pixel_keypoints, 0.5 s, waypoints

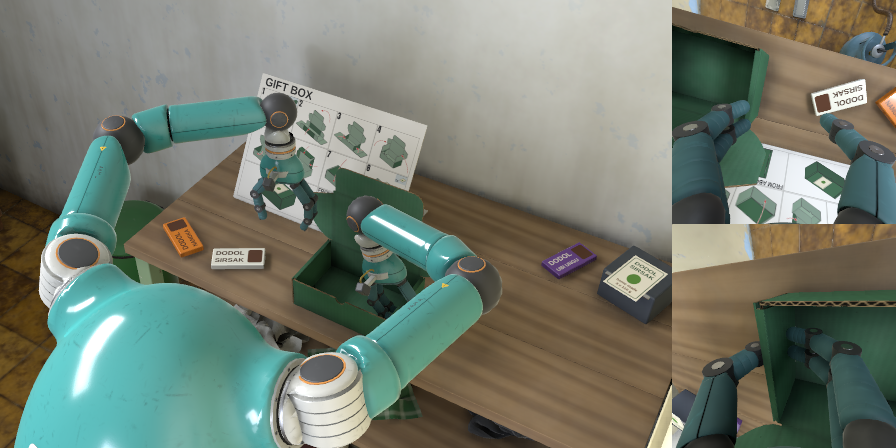R 124 179 1681, 29 83 47, -80 -6 60, 10, tips 0 -16 145, 12 10 144, -12 11 144. L -104 -15 1734, 2 84 54, -94 -17 30, 78, tips 0 50 146, 12 -45 147, -12 -46 147. Base. Camera 2032, 0 -76 -65

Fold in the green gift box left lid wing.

R553547508582626506540608524t500466501i500539503m500538503 L428370517429460494462446509t500486500i500516500m500516500 B500500500
